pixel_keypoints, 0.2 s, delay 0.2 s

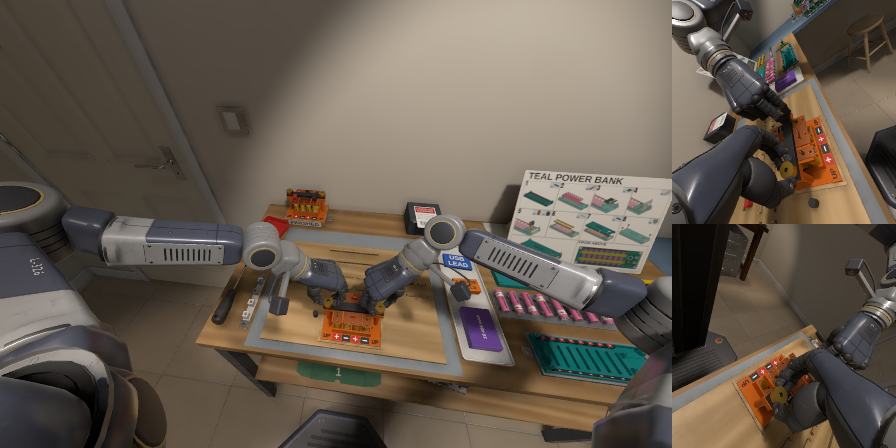R 106 197 537, 1 72 69, -96 21 -21, 17, tips 14 30 124, 23 63 125, 6 62 124, -10 41 57, -22 41 52. L -20 187 550, 0 72 69, -99 10 -11, 17, tips 15 -31 124, 24 -64 125, 6 -63 125, -10 -41 57, -22 -41 51. Base. Camera 1462, 0 -72 -69

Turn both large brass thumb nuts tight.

R552581498548625485539620510t504509498i499495499m500497499r500502499l500500500 L490571496487609507495615486t500492498i499504499m500504499r500498499l500500500 B500500500
